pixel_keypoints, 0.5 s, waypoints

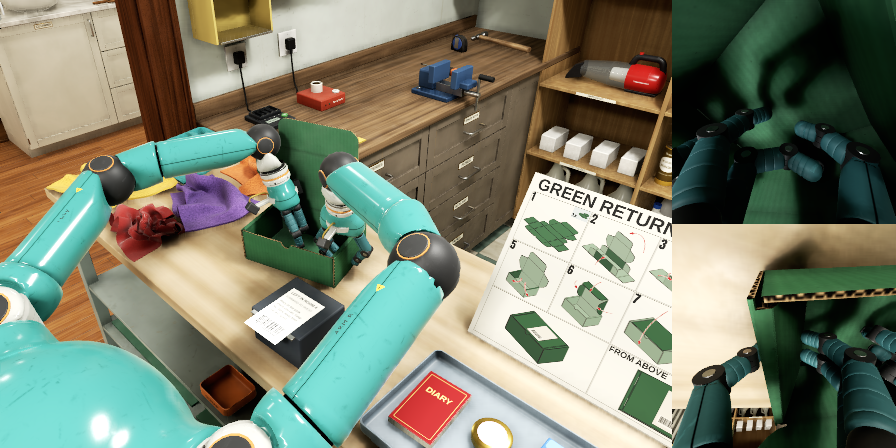R 17 64 1109, 4 66 75, -89 -32 33, 34, tips 0 -25 146, 12 26 147, -12 26 146. L -78 35 1180, 29 85 44, -38 -32 87, 3, tips 0 20 137, 12 -21 146, -12 22 97. Base. Camera 1555, -2 -83 -55

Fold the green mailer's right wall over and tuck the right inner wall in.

R508488499515549503505542495t500520493i500485496m500485496 L446459505462526508466533504t500502502i500496503m500501500 B500500500
